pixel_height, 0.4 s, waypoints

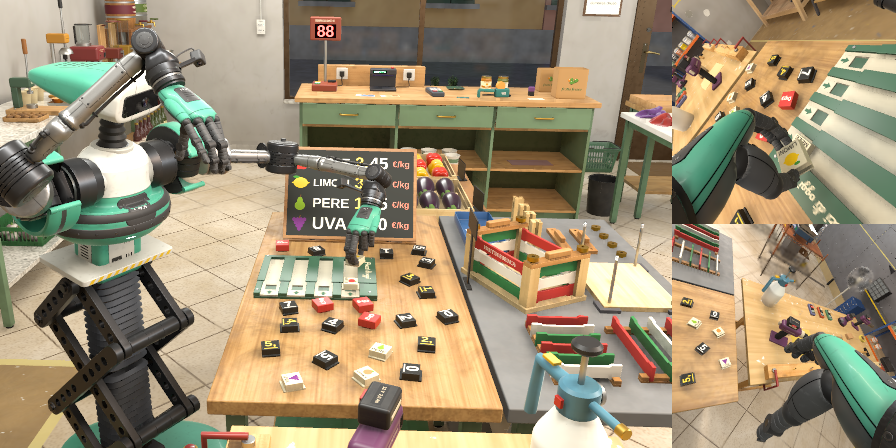R -242 313 1175, 0 100 0, 82 0 -58, 96, tips 15 -12 123, 21 106 124, 4 106 125, -13 107 122, -28 104 102. L 67 687 1613, 1 100 -2, 42 1 91, 32, tips 15 -24 124, 24 -71 125, 7 -71 125, -10 -42 56, -22 -42 51. Base. Camera 775, 1 35 94, 100 -2 0

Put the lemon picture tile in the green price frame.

R201159462 L339262082500566500485t501482495i499510498m499508497r500500500l501500500
